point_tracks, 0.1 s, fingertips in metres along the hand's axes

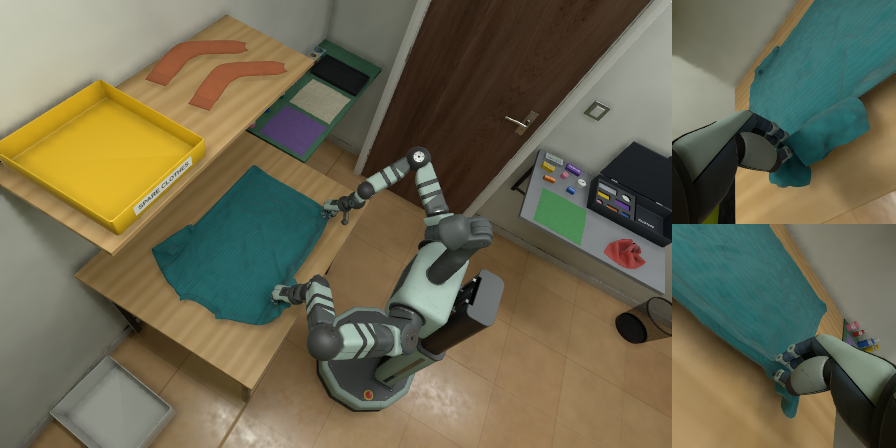R -32 -30 1656, -13 55 82, -88 -45 17, 0, tips 13 40 102, 20 47 105, 4 47 104, -10 44 102. L -194 270 1392, -15 53 83, 93 37 -7, 0, tips 10 -41 101, 18 -49 105, 3 -48 105, -10 -43 102. Base. Camera 1429, 20 -51 -83
0: (330.9, 199.1, 1.558)
1: (329.5, 217.0, 1.655)
2: (325.5, 214.9, 1.658)
3 thumb: (0.013, 0.040, 0.102)
4 index: (0.020, 0.047, 0.105)
5 middle: (0.004, 0.047, 0.104)
6 ring: (-0.010, 0.044, 0.102)
10: (282.5, 284.3, 1.292)
11: (283.8, 298.7, 1.391)
12: (278.7, 296.6, 1.392)
13 thumb: (0.010, -0.041, 0.101)
14 index: (0.018, -0.049, 0.105)
15 middle: (0.003, -0.048, 0.105)
16 ring: (-0.010, -0.043, 0.102)
base: (0.000, 0.000, 0.000)

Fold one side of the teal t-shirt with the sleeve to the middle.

0: (329.3, 196.4, 1.551)
1: (328.7, 214.9, 1.647)
2: (324.6, 212.9, 1.651)
3 thumb: (0.017, 0.064, 0.087)
4 index: (0.016, 0.030, 0.096)
5 middle: (0.004, 0.039, 0.100)
6 ring: (-0.010, 0.045, 0.102)
10: (278.6, 279.4, 1.277)
11: (280.2, 294.5, 1.375)
12: (275.2, 292.3, 1.377)
13 thumb: (0.017, -0.064, 0.087)
14 index: (0.017, -0.029, 0.095)
15 middle: (0.004, -0.039, 0.101)
